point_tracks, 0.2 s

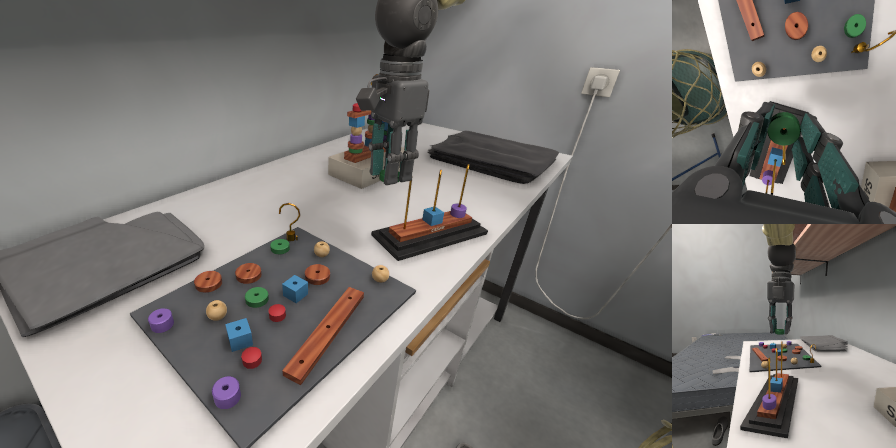R 96 -98 627, -1 86 51, -43 -47 77, 34. Camera 1204, 1 -86 -52
0: (397.2, 95.0, 0.565)
1: (399.0, 172.4, 0.606)
2: (381.8, 161.6, 0.647)

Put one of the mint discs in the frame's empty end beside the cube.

0: (415.5, 86.7, 0.590)
1: (414.8, 160.5, 0.635)
2: (400.6, 152.7, 0.669)
